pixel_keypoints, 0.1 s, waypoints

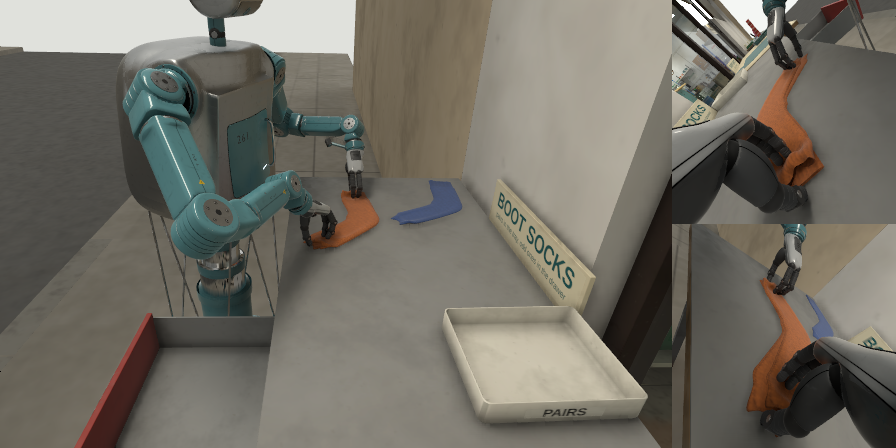R -51 36 1165, 3 86 51, 73 -37 58, 41, tips 15 19 124, 21 74 125, 4 74 125. L 58 -110 1443, -1 91 42, -16 -41 90, 40, tips 15 -19 124, 21 -74 126, 4 -74 125. Base. Camera 1401, 2 -88 -47

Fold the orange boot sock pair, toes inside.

R478462501472527502489514502t500500500i500500500m500501500 L517400501514448498518455504t500500499i500500500m500500500 B500500500
